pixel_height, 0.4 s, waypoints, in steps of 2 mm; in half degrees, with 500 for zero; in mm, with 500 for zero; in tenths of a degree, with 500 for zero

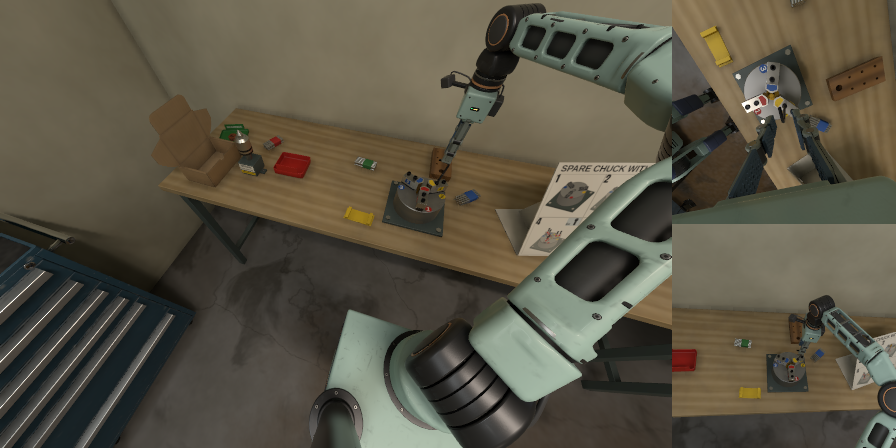R 331 429 530, 1 100 0, 44 -1 90, 30. Base. Camera 1516, 0 84 55, 100 0 0

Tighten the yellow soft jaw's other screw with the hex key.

R447155537499504499500 B500500500
